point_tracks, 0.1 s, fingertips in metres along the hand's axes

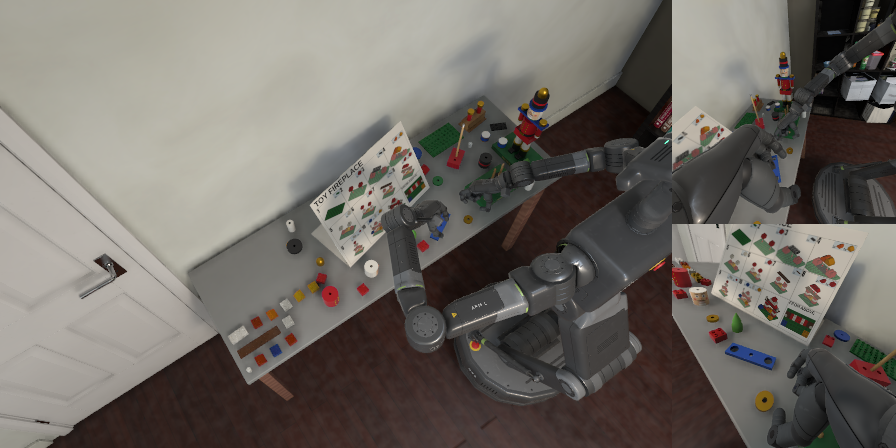R 500 -60 1813, -13 73 67, -86 -42 30, 29, tips 16 17 107, 16 77 107, 6 44 75, -10 40 66, -22 39 60. L 321 6 1487, 54 54 65, -37 84 -39, 27, tips 15 -18 125, 15 -76 126, 7 -44 74, -10 -40 66, -21 -39 60. Base. Camera 1684, -8 -45 -89
0: (482.6, 180.6, 1.733)
1: (478.2, 209.3, 1.806)
2: (465.6, 203.8, 1.820)
3 thumb: (0.016, 0.017, 0.107)
4 index: (0.016, 0.077, 0.107)
5 middle: (0.006, 0.044, 0.075)
6 ring: (-0.010, 0.040, 0.066)
7 little: (-0.022, 0.039, 0.060)
10: (425.3, 202.6, 1.409)
11: (439.8, 231.8, 1.478)
12: (444.3, 218.6, 1.496)
13 thumb: (0.015, -0.018, 0.125)
14 index: (0.015, -0.076, 0.126)
15 middle: (0.007, -0.044, 0.074)
16 ring: (-0.010, -0.040, 0.066)
17 little: (-0.021, -0.039, 0.060)
base: (0.000, 0.000, 0.000)

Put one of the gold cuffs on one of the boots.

0: (480.8, 184.7, 1.745)
1: (476.4, 213.0, 1.819)
2: (464.0, 207.6, 1.833)
3 thumb: (0.016, 0.016, 0.106)
7 little: (-0.021, 0.039, 0.060)
10: (425.3, 202.6, 1.409)
11: (439.8, 231.9, 1.478)
12: (444.3, 218.6, 1.497)
17 little: (-0.021, -0.040, 0.060)
